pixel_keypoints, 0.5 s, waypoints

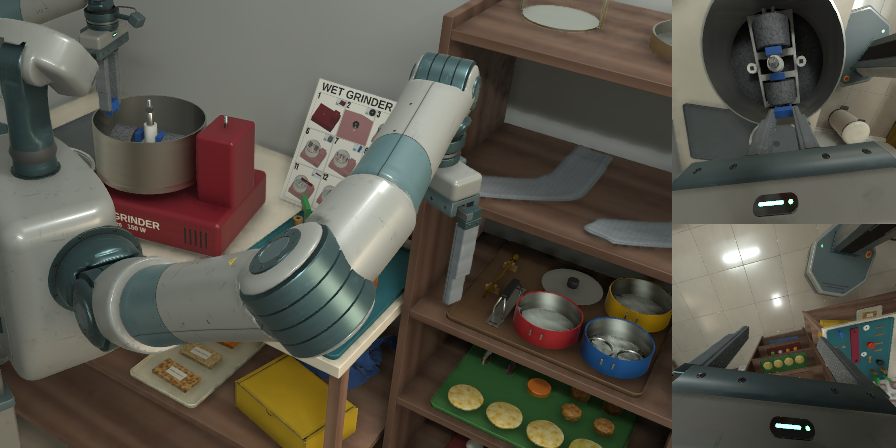R 109 57 1100, -7 84 53, -60 -46 66, 128. L -486 -264 1768, -6 85 53, -23 50 -83, 30. Base. Camera 1012, 7 -84 -53

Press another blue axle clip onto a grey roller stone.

R591447500 L268237505269321509276312502 B500500500
